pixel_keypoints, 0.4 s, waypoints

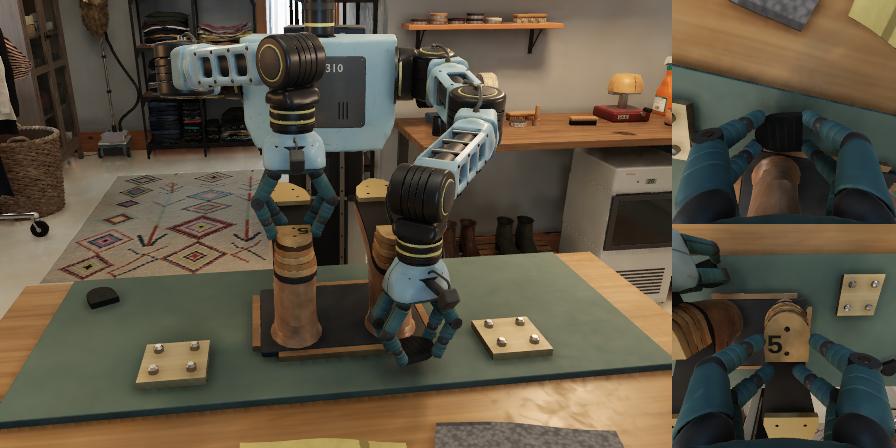R -57 -1 817, 0 93 38, -99 5 -12, 44, tips 19 -27 131, 19 33 131, -19 17 129, -19 -19 129. L 106 166 801, 0 93 37, -94 13 -32, 36, tips 18 25 131, 19 -27 131, -19 -32 131, -19 27 131. Base. Camera 1383, 0 -93 -37

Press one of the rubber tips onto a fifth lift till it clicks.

R457374500476498499441500502t500509498i499484497m500499500r500501500 L581553494562675498589667492t500494499i500509498m500513498r500491498 B500500500
